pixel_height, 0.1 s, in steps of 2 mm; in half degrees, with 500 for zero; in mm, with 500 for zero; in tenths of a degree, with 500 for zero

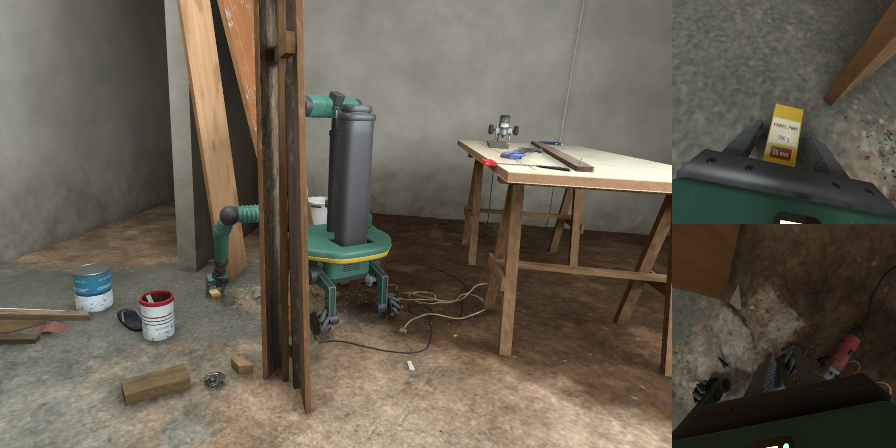R 16 669 2582, 0 100 0, 93 0 37, 30. L -624 1000 2237, -26 86 44, 86 0 52, 73. Base. Camera 1017, 1 25 97, 100 -4 0

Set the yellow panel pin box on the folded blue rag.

R333222174500500500500 L214292008500500500500 B500500500
